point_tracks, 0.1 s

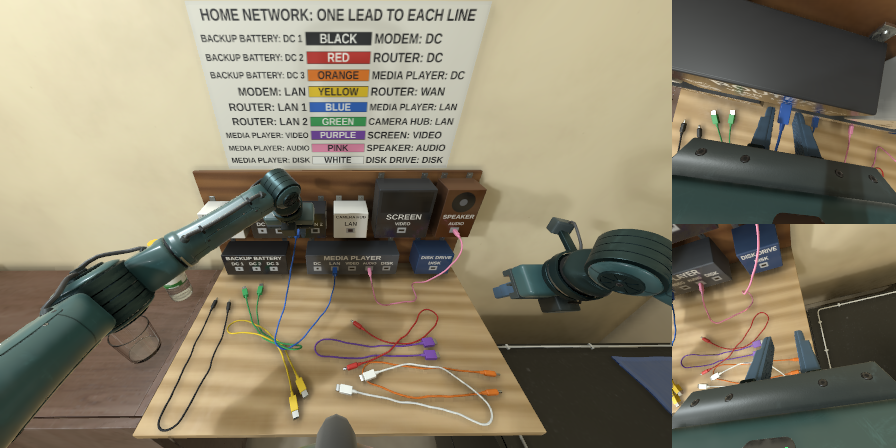R 343 135 462, 0 43 90, 100 0 0, 30. L -108 23 642, -1 44 90, 100 0 1, 26. Base. Head 0 34. Camera 588, 0 -83 -56
0: (562.1, 277.8, 0.354)
1: (496.4, 291.4, 0.462)
2: (521.8, 291.4, 0.462)
10: (287.7, 210.1, 0.534)
11: (303.8, 231.5, 0.642)
12: (287.0, 231.6, 0.642)
base: (0.000, 0.000, 0.000)
head: (0.001, 0.598)

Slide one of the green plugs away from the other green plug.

0: (561.9, 277.6, 0.354)
1: (496.3, 291.3, 0.462)
2: (521.7, 291.2, 0.462)
10: (287.4, 209.6, 0.531)
11: (303.7, 231.1, 0.639)
12: (286.8, 231.2, 0.639)
